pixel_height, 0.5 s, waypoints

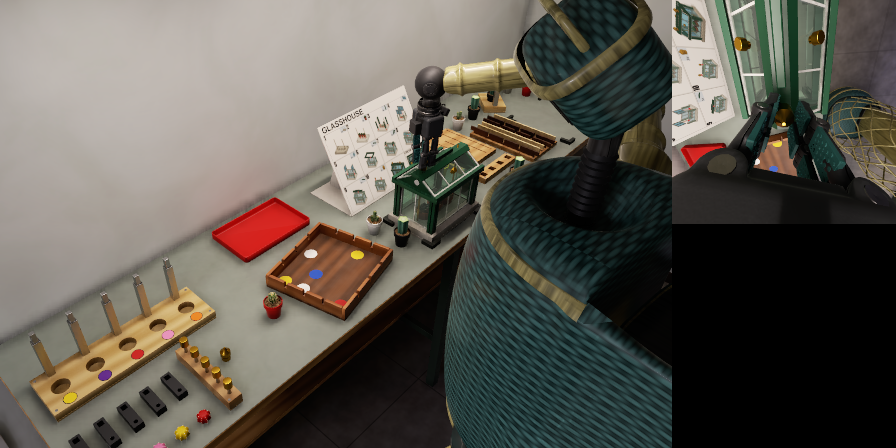R 248 880 1416, 0 100 0, 43 0 -90, 23. Base. Camera 1134, 0 62 79, 100 0 0

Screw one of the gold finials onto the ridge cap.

R423158253500553500477 B500500500
